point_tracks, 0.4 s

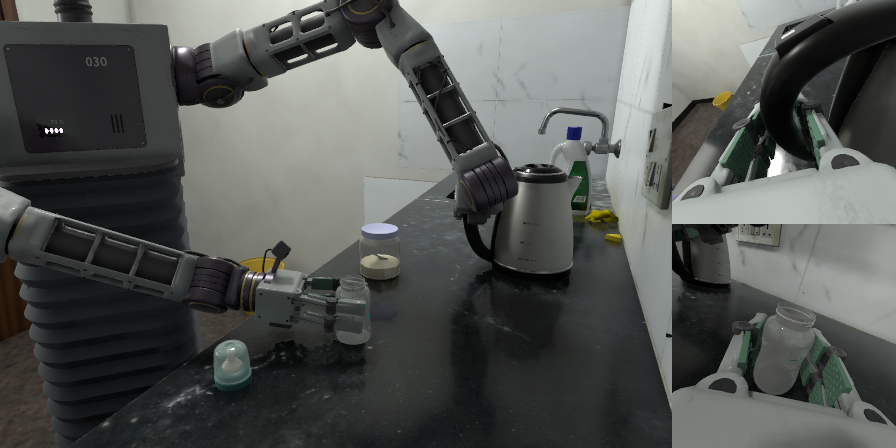R 28 128 702, 99 13 -7, -10 30 -95, 52. L 287 -35 960, 17 13 98, 98 4 -18, 32. Camera 377, -3 -96 -29
0: (277.5, 294.1, 0.710)
1: (354.4, 294.5, 0.736)
2: (351.4, 316.2, 0.668)
10: (477.3, 196.0, 0.843)
11: (482.2, 207.0, 0.955)
12: (457.0, 206.1, 0.964)

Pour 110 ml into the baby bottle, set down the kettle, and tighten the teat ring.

0: (278.0, 292.8, 0.709)
1: (354.8, 294.2, 0.730)
2: (352.2, 312.7, 0.672)
10: (476.9, 193.8, 0.841)
11: (480.0, 204.7, 0.954)
12: (459.4, 204.4, 0.962)
